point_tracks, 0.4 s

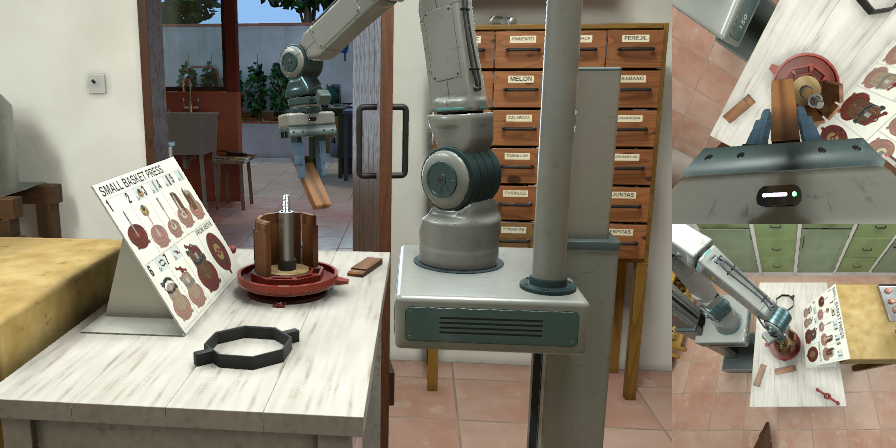R -51 -108 1496, 9 99 9, -84 12 -52, 37. Base. Camera 456, 0 -98 -21
0: (305.1, 112.5, 1.485)
1: (322.1, 169.7, 1.511)
2: (298.6, 172.0, 1.481)
base: (0.000, 0.000, 0.000)

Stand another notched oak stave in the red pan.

0: (298.2, 113.2, 1.390)
1: (308.5, 173.6, 1.432)
2: (285.9, 174.8, 1.417)
